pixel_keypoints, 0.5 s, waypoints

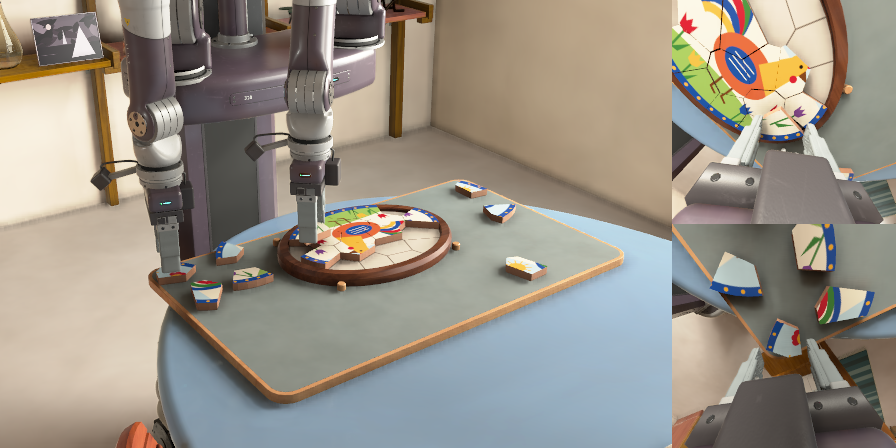R -263 47 1382, 0 90 43, 28 41 -87, 63. L -38 3 1422, 1 90 43, -16 43 -89, 59. Base. Camera 688, 0 -90 -43

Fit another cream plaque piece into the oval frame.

R326438500329526500335561500 L463408495464526498465498493 B500500500
